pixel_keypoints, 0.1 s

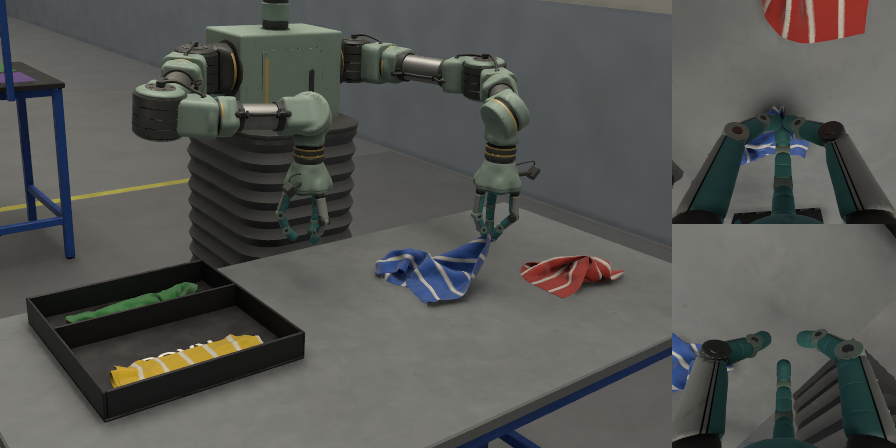R -58 19 1570, -4 94 34, -62 -29 73, 34, tips 0 -25 147, 22 12 147, -22 12 146. L 312 14 1586, -4 94 35, 83 22 -51, 1, tips 0 7 146, 7 -6 146, -6 -5 147. Base. Camera 655, 4 -94 -34

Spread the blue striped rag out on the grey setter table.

R492430491497525488484509494t500500500i500500500m500500500 L661426502666516497642507506t500475484i472519474m530519473 B500500500
